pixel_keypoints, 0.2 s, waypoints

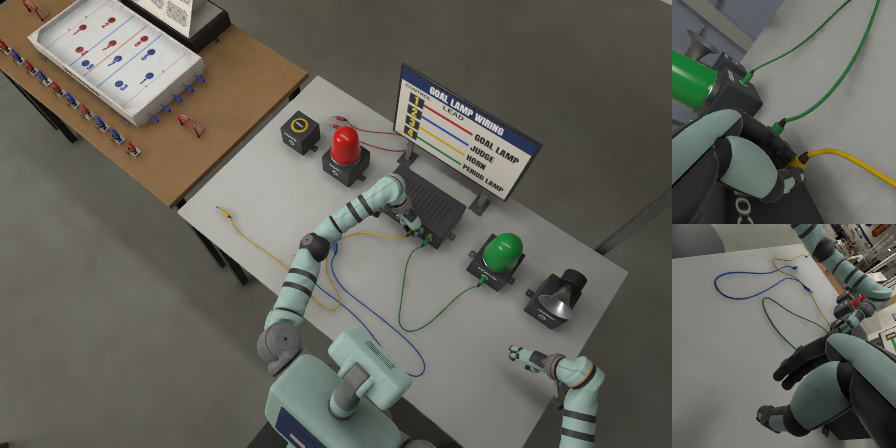R 500 374 1335, 5 37 93, -77 -57 27, 28, tips 13 19 104, 18 60 105, 4 60 106. L 240 22 1600, 7 37 93, -78 -56 28, 7, tips 15 -31 103, 17 -51 105, 3 -51 105. Base. Camera 1526, -3 -41 -91

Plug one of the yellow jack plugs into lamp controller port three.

R697696500691715499674695501t500500500i500499500m500500500 L575489500570507499575511501t500501500i501499500m500499500 B500500500
